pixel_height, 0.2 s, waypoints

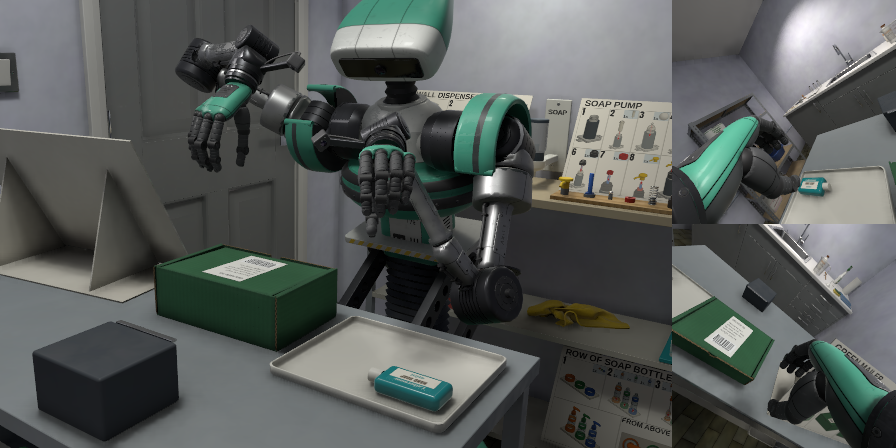R -186 187 1141, 0 100 0, -54 0 -84, 50, tips 15 14 124, 21 79 125, 4 80 125, -12 80 121, -28 82 110. L 52 214 864, -5 78 -62, 6 62 78, 49, tips 15 -15 125, 21 -79 125, 4 -79 125, -13 -80 121, -27 -82 110. Base. Camera 408, 0 25 97, 100 -2 0

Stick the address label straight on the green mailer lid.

done
